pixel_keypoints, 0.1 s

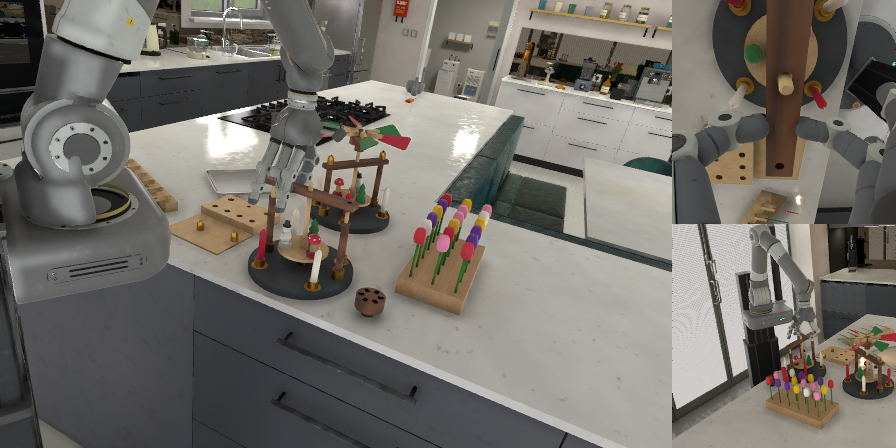R -93 -77 1020, -14 91 39, -45 30 -84, 22, tips 0 -26 157, 30 96 176, 0 20 159, -30 100 175. Base. Camera 569, 14 -89 -43

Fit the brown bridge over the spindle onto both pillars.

R462365501459444495452448507t500517491i500500500m500473484r500500500 B500500500
